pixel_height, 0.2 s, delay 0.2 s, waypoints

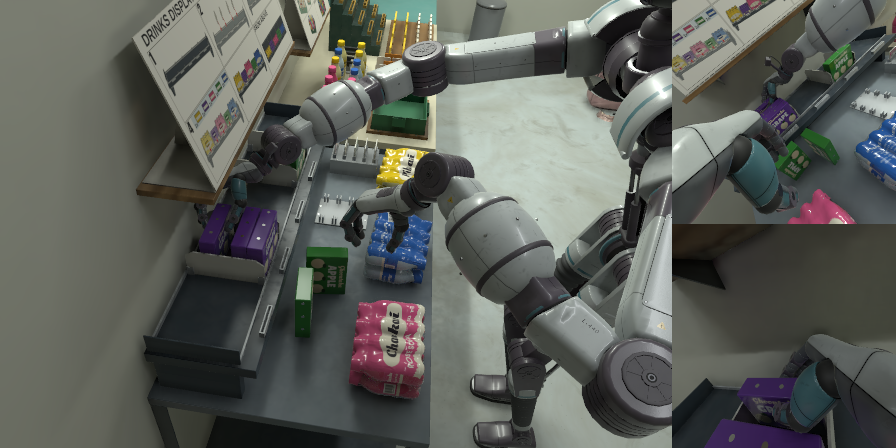R -243 869 957, -12 66 -74, -99 -1 15, 32, tips 21 33 153, 29 84 154, 6 85 154. L 124 782 828, -1 100 -2, 92 0 -39, 52, tips 21 -21 153, 30 -94 155, 6 -94 155. Base. Camera 1089, 3 67 74, 100 -5 0

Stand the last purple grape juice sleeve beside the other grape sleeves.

R217223217500500500487t500500500i500500500m500500500 L374239306500500500499t500500500i500500500 B500500500
